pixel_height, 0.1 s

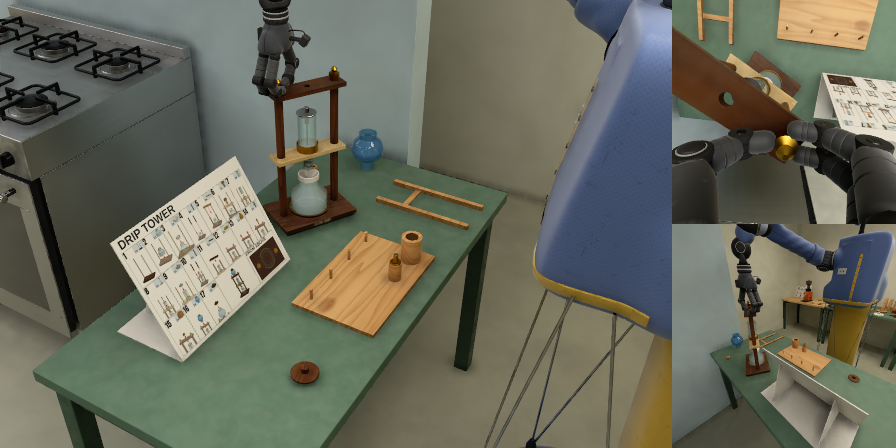R -139 746 1651, 0 100 0, -46 0 -89, 13, tips 0 -20 158, 15 12 157, -15 19 159. Base. Camera 1136, 0 57 82, 100 0 0

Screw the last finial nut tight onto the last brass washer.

R278090392500502500488t500512494i500500500m500486493 B500500500
